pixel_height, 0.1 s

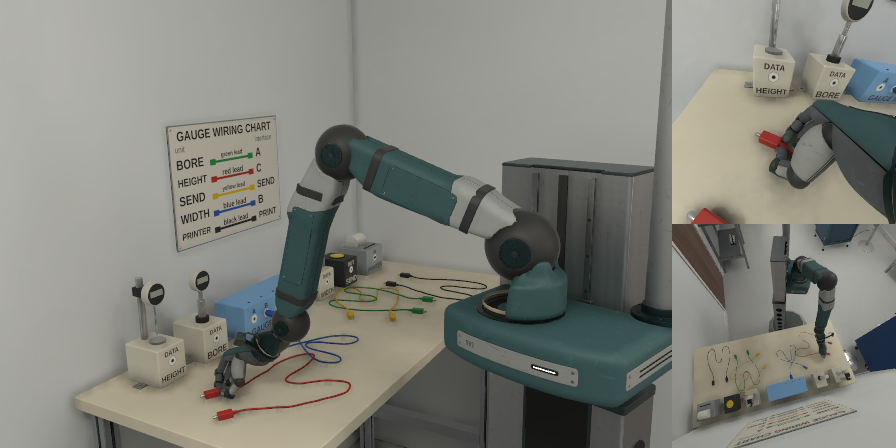R -260 630 1241, -44 87 -24, -49 0 87, 2, tips 18 34 106, 18 59 107, 6 43 72. Base. Camera 626, -1 22 98, 100 3 0

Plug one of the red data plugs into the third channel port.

R219391006500500500498t502522487i504480487m500500498 B500500500
